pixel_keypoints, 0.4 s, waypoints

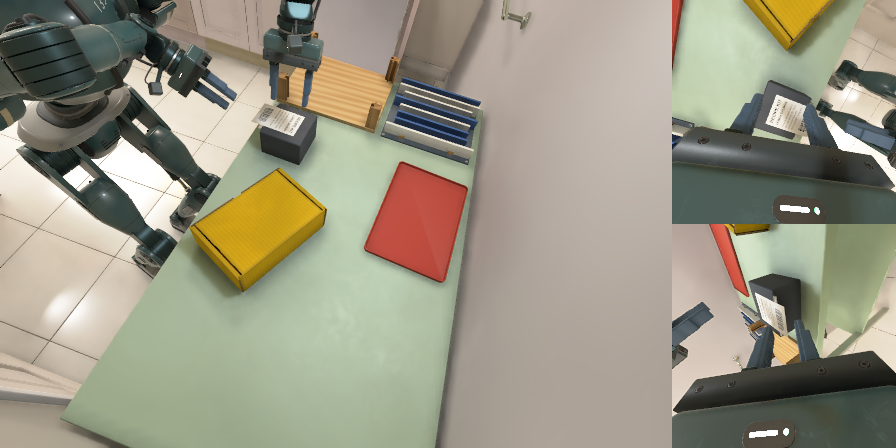R -262 -300 815, 72 45 53, -68 29 68, 30. L -101 -278 739, -17 70 69, -97 -22 -1, 58. Base. Camera 1554, 12 -51 -85

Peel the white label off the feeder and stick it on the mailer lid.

R346257514399298515389316513 L458220500 B500500500
